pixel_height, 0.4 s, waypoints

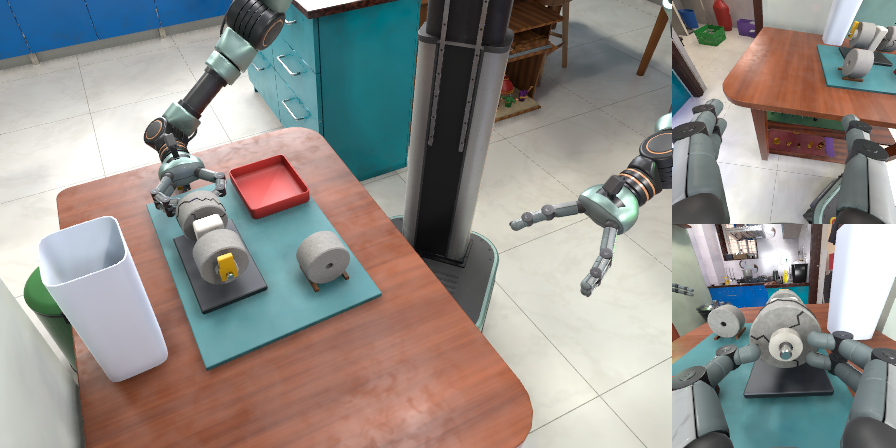R -277 643 734, 45 3 -89, -89 0 -45, 45, tips 0 -32 129, 12 30 131, -12 30 131. L 329 612 567, -79 44 -43, -50 -5 86, 126, tips 0 75 145, 12 -74 147, -12 -74 147. Base. Camera 731, -2 69 72, 100 3 0

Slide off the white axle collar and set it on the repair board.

R198207087500500500500t500500500i500500500m500500500 L552251119 B500500500
